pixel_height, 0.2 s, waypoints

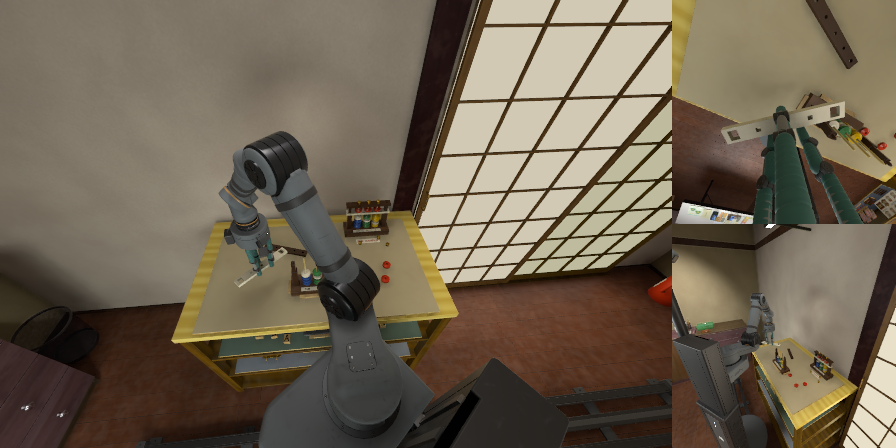R -247 676 491, -1 100 0, 23 0 97, 40. Base. Camera 866, 0 70 71, 100 0 0

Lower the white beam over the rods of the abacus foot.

R272260206500519499491 B500500500
